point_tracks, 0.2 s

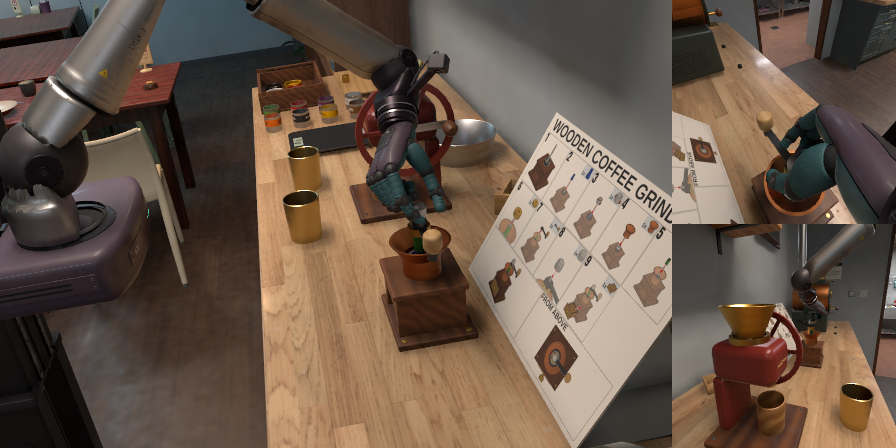R 131 -19 958, 53 85 1, -67 42 -61, 17, tips 17 24 124, 15 69 125, 7 44 74, -10 40 66, -22 39 59. Base. Camera 1555, -12 -88 -47
0: (382.6, 138.3, 0.957)
1: (434.6, 204.7, 0.969)
2: (419.2, 215.4, 0.947)
3: (0.017, 0.024, 0.124)
4: (0.015, 0.069, 0.125)
5: (0.007, 0.044, 0.074)
6: (-0.010, 0.040, 0.066)
7: (-0.022, 0.039, 0.059)
base: (0.000, 0.000, 0.000)

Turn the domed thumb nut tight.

0: (382.3, 134.0, 0.975)
1: (434.0, 198.4, 0.989)
2: (420.0, 208.8, 0.966)
3: (0.016, 0.024, 0.124)
4: (0.015, 0.069, 0.126)
5: (0.006, 0.044, 0.073)
7: (-0.021, 0.039, 0.059)
